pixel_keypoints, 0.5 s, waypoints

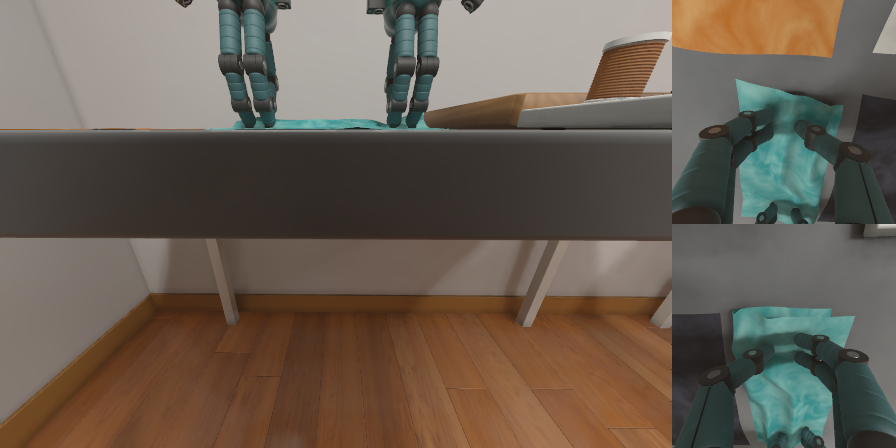R 80 -138 283, 0 92 38, 1 38 -92, 21, tips 0 -19 145, 12 19 147, -12 19 147. L -89 -134 274, 0 92 39, -1 -39 92, 22, tips 0 20 145, 12 -19 147, -12 -19 147. Base. Head 0 23. Camera 0, 0 -92 -39

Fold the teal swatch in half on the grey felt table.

R571162552555339548566336540t500498501i500500500m500500500 L414146513433339517424334503t500500500i500500500m500500500 B500500500
